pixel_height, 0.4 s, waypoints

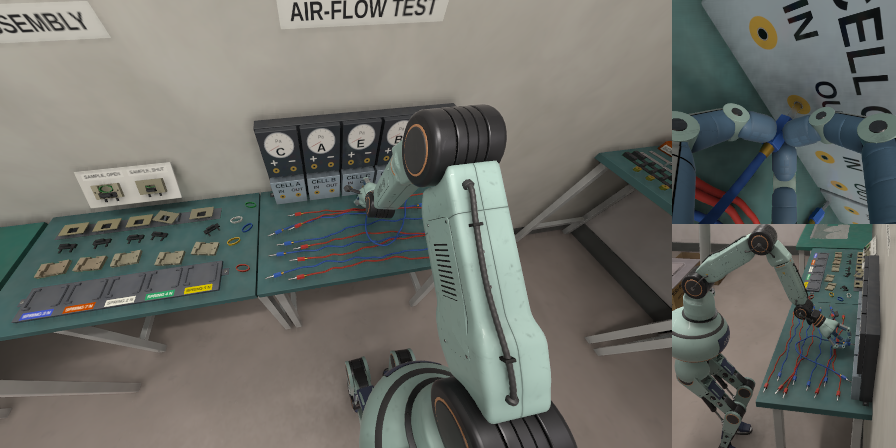R 121 645 631, -4 58 81, 75 -52 41, 9, tips 0 -15 133, 8 4 132, -12 8 133. Base. Head -10 54. Camera 693, 0 81 59, 100 0 0

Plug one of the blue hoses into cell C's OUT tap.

R365189048525494505491t500506496i497499497m507494495 B500500500 E499499
